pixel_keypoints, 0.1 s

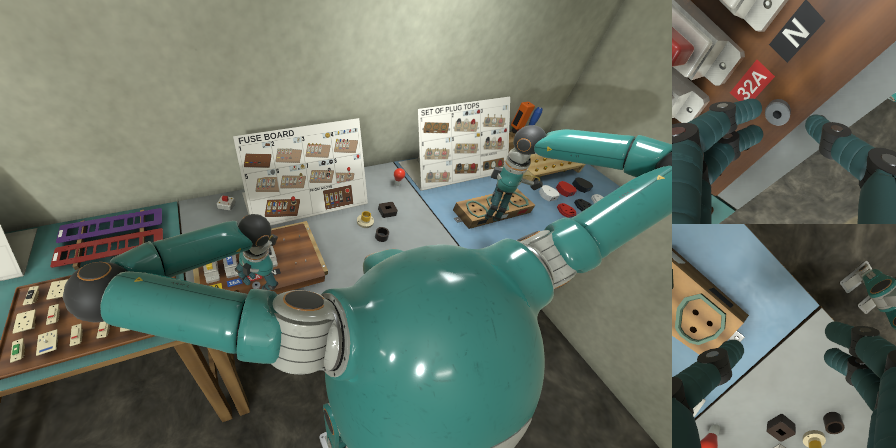R 474 -51 1036, -5 68 73, -37 66 -65, 63, tips 0 -40 145, 12 39 147, -12 40 147. L -213 158 933, -15 62 77, 85 47 -21, 33, tips 0 25 146, 12 -25 147, -12 -24 147. Base. Camera 856, 6 -69 -72

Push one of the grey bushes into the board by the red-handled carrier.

R672427500656460503654489497t500499500m500500500 L421549503434596494415580501t500501500i500499500m500499500 B500500500
